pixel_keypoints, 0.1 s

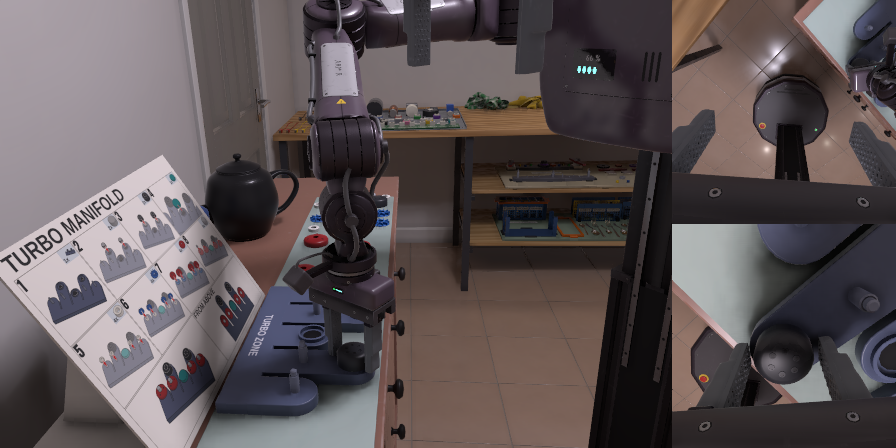R 24 176 769, 5 93 35, -75 -20 63, 55. L 108 -139 460, 5 93 35, -56 -27 79, 110. Camera 475, -5 -93 -35

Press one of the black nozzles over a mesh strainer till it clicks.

R513573500540707498495676502 L636082500578242500697250500
